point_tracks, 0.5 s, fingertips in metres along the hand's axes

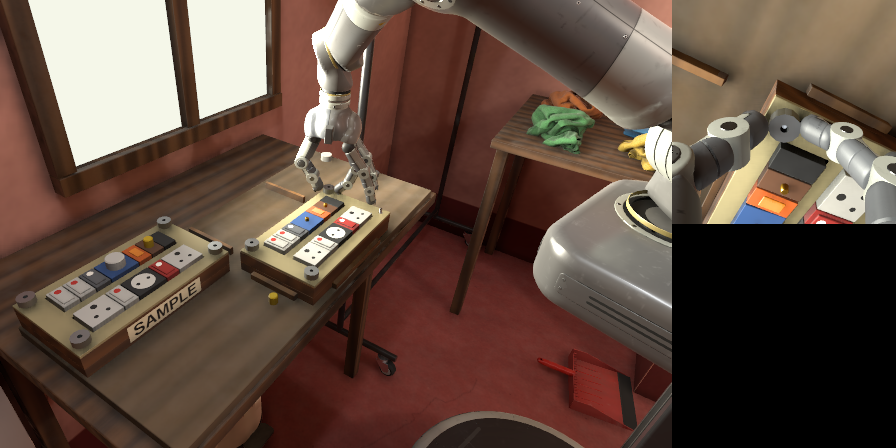R -15 -87 973, -7 82 57, 99 13 -7, 23, tips 0 -24 175, 30 96 176, 0 22 178, -30 94 176. Camera 566, 7 -82 -57
0: (331.7, 130.2, 0.905)
1: (318.1, 181.1, 0.974)
2: (337.8, 183.7, 0.971)
3 thumb: (0.000, -0.024, 0.175)
4 index: (0.030, 0.096, 0.176)
5 middle: (0.000, 0.022, 0.178)
6 ring: (-0.030, 0.094, 0.176)

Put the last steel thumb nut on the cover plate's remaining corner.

0: (334.8, 115.4, 0.893)
1: (318.6, 168.3, 0.961)
2: (343.0, 170.2, 0.962)
3 thumb: (0.000, -0.028, 0.176)
4 index: (0.030, 0.120, 0.161)
5 middle: (0.000, 0.027, 0.178)
6 ring: (-0.030, 0.119, 0.162)
